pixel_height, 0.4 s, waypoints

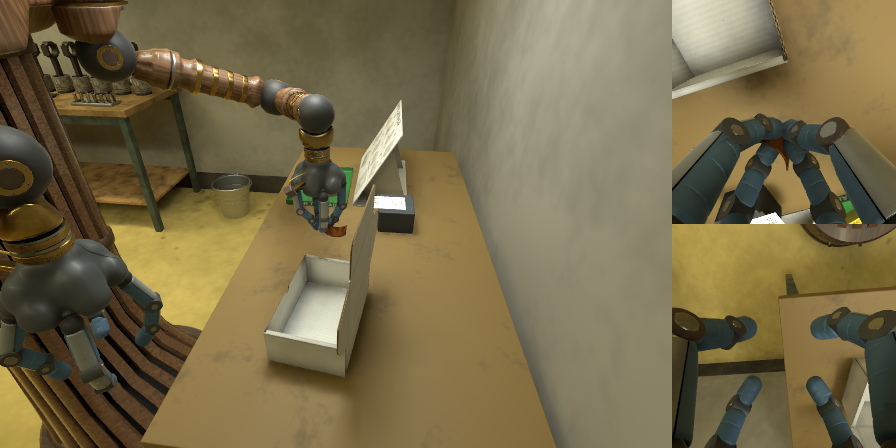R -332 431 332, 0 100 0, 84 0 54, 80, tips 0 -50 179, 49 0 178, 0 50 179, -49 0 179. L -43 515 788, 1 100 0, -97 1 -23, 7, tips 0 9 178, 12 -2 180, -1 -18 179, -13 -1 179. Base. Camera 659, 0 55 84, 100 1 0

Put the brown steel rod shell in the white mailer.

R102351227500500500499t500500500i500500500m500500500r500500500 L323250129498478499493t500498498i495498497m500507497r504498498 B500500500
